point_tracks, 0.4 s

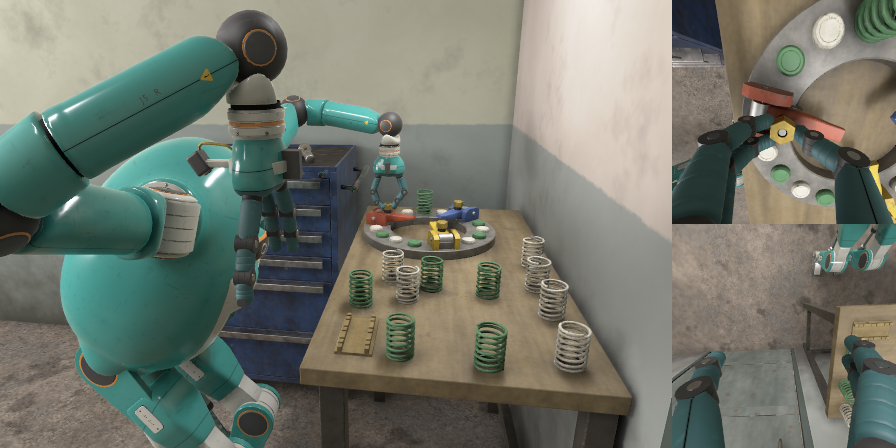R -81 45 567, 2 95 32, 17 -31 93, 126, tips 0 -75 146, 12 74 147, -12 74 147. L 157 -60 1459, 2 95 32, 97 6 -22, 17, tips 0 17 145, 12 -19 146, -12 -15 145. Base. Camera 1287, -2 -95 -31
0: (258.6, 159.7, 0.529)
1: (243.8, 289.7, 0.499)
2: (282.8, 240.1, 0.635)
3: (0.000, -0.075, 0.146)
4: (0.012, 0.074, 0.147)
5: (-0.012, 0.074, 0.147)
10: (388.1, 163.3, 1.421)
11: (393.6, 203.2, 1.455)
12: (381.2, 202.6, 1.463)
13: (0.000, 0.017, 0.145)
14: (0.012, -0.019, 0.146)
15: (-0.012, -0.015, 0.145)
base: (0.000, 0.000, 0.000)

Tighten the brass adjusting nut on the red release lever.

0: (258.7, 159.6, 0.529)
1: (243.9, 289.5, 0.499)
2: (282.9, 240.0, 0.635)
10: (388.1, 163.3, 1.421)
11: (389.1, 203.9, 1.450)
12: (385.7, 202.0, 1.469)
13: (0.000, -0.003, 0.136)
14: (0.012, 0.000, 0.139)
15: (-0.012, -0.003, 0.140)
